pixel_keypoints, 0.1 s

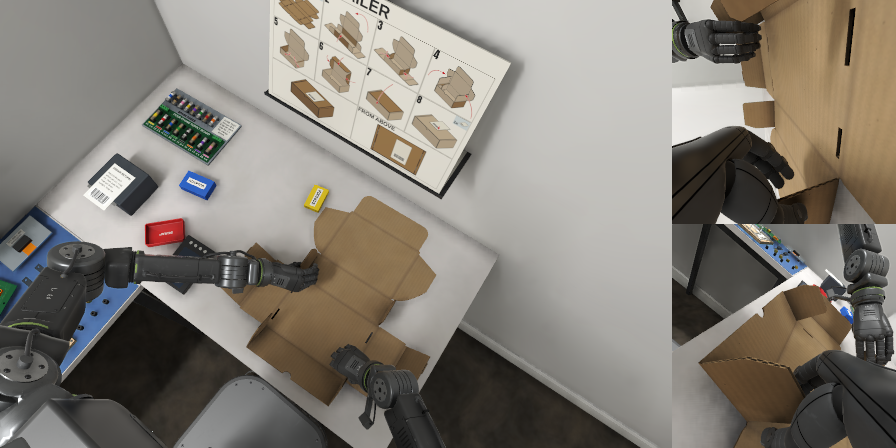R 22 340 1017, -3 41 91, -79 -56 23, 24, tips 12 21 105, 17 58 105, 3 57 105, -10 57 102, -23 60 92. L -77 114 1097, 46 -31 83, -79 -56 23, 24, tips 13 -21 104, 17 -58 106, 3 -58 105, -11 -58 102, -23 -59 92. Base. Camera 1112, 0 -37 -93

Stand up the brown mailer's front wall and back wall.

R503732466515728479502713476t500500500i500500500m500500500r500500500l500500500 L440602472457578486468590487t500500500i500500500m500500500r500500500l500500500 B500500500
